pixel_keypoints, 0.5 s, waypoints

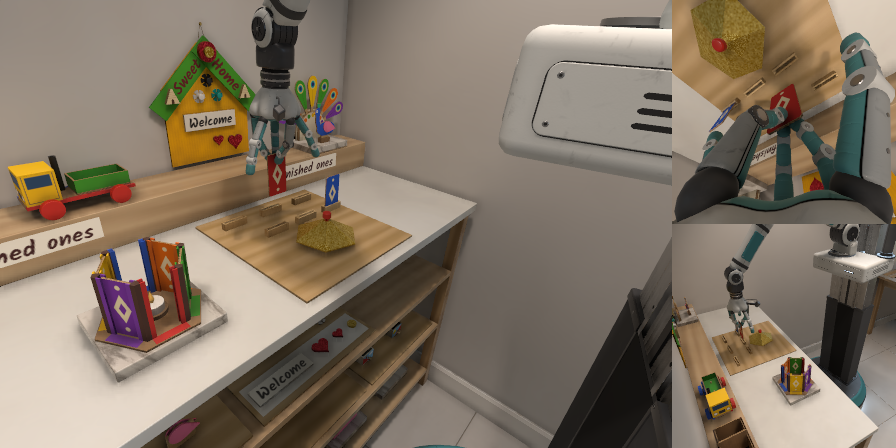R -133 -148 815, -7 88 48, -74 -36 56, 1, tips 0 -6 146, 91 -30 144, 6 8 147, -6 7 148, -93 -30 144. Base. Camera 435, 6 -88 -46

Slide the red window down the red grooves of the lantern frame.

R409305330414406341410402338t500510494i498501501m492491494r507490493l502501501 B500500500
